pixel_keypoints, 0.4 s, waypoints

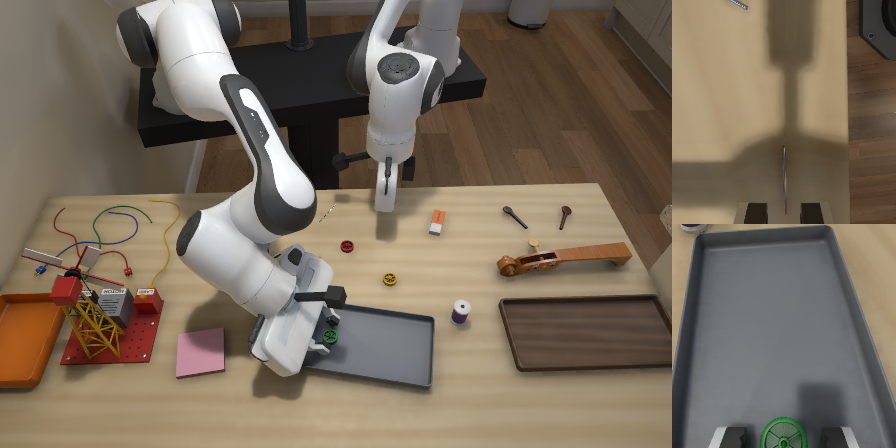R -14 180 798, 71 60 37, -28 72 -64, 40. L 101 -71 993, 0 66 75, 12 -75 65, 18. Camera 738, -1 -66 -75

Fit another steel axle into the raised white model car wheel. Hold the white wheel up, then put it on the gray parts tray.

R400541472462591468446636469 L553380500548438500547457500
